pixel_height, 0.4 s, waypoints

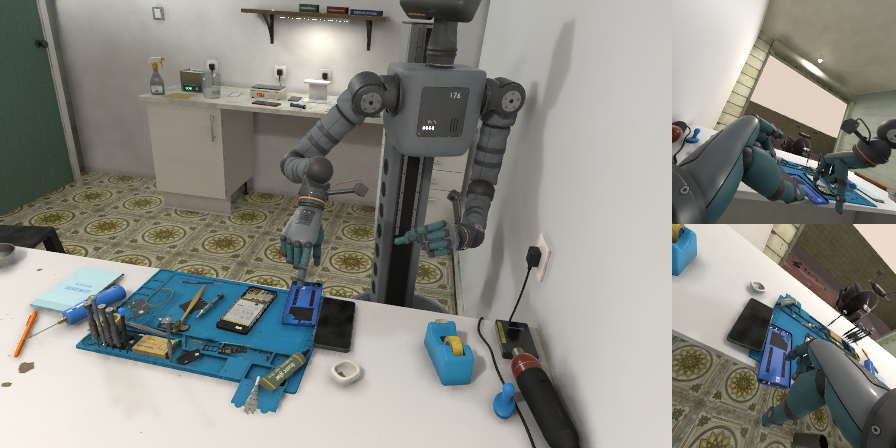R -32 519 836, 3 100 -5, -31 -4 -95, 60, tips 15 -5 125, 15 98 126, 6 44 74, -10 40 66, -22 39 60. L 174 444 869, -97 14 -22, -9 59 80, 56, tips 15 2 124, 15 -94 127, 6 -43 75, -10 -40 66, -21 -39 59. Camera 558, 2 43 90, 100 -5 0

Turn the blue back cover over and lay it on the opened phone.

R307270041491531493476t500518501i500482501m500500497r500500497l501500497 L409240111502495499500t500500500i500496499m500500500r500500500l500500501
